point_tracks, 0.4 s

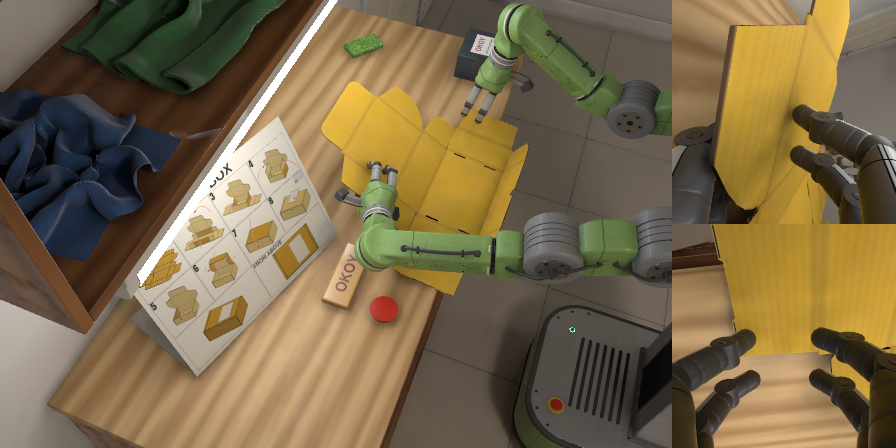R 339 -279 1550, -20 57 80, -44 67 -59, 40, tips 19 -28 146, 18 28 146, -18 28 146, -18 -28 146. L 85 -108 1392, 2 -61 79, 41 -72 -56, 11, tips 18 13 147, 18 -13 147, -18 -13 146, -18 13 147. Base. Camera 1999, 0 -59 -81
0: (494.8, 70.3, 1.455)
1: (478.6, 100.9, 1.568)
2: (470.9, 115.0, 1.532)
3: (0.019, -0.028, 0.146)
4: (0.018, 0.028, 0.146)
5: (-0.018, 0.028, 0.146)
6: (-0.018, -0.028, 0.146)
10: (375.8, 205.8, 1.297)
11: (377.2, 168.0, 1.383)
12: (370.9, 178.7, 1.401)
13: (0.018, 0.013, 0.147)
14: (0.018, -0.013, 0.147)
15: (-0.018, -0.013, 0.146)
16: (-0.018, 0.013, 0.147)
base: (0.000, 0.000, 0.000)

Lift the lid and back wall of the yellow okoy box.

0: (491.1, 83.0, 1.488)
1: (474.8, 110.8, 1.603)
2: (467.9, 125.6, 1.568)
10: (382.9, 208.2, 1.292)
11: (386.1, 170.7, 1.379)
12: (376.1, 179.5, 1.394)
14: (0.018, -0.014, 0.147)
15: (-0.018, -0.014, 0.146)
